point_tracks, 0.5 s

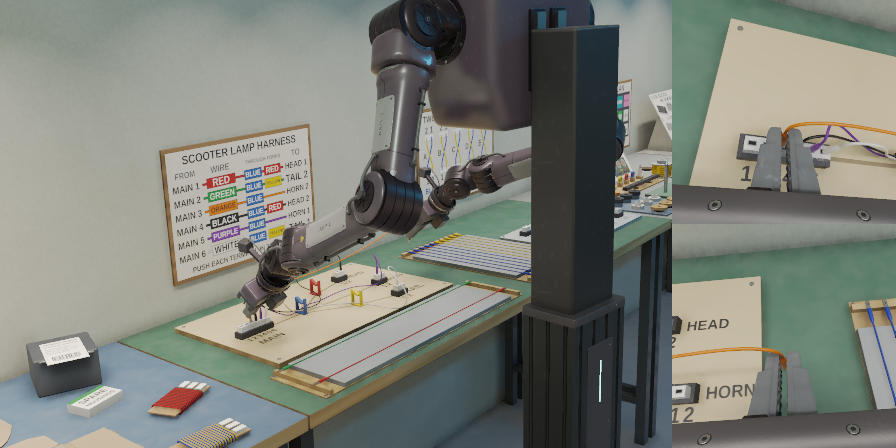R 197 23 2152, -49 60 64, 67 -21 71, 4. L -183 184 1770, -41 57 72, 65 -37 66, 4. Base. Camera 1442, -5 -97 -24
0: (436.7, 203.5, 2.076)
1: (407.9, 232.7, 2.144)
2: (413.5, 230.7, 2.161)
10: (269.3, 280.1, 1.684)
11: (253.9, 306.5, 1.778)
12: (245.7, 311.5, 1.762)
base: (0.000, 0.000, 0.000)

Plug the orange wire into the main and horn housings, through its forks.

0: (436.8, 203.6, 2.076)
1: (408.5, 232.6, 2.145)
2: (413.1, 230.9, 2.160)
10: (272.5, 281.2, 1.689)
11: (254.6, 309.1, 1.779)
12: (247.8, 312.8, 1.765)
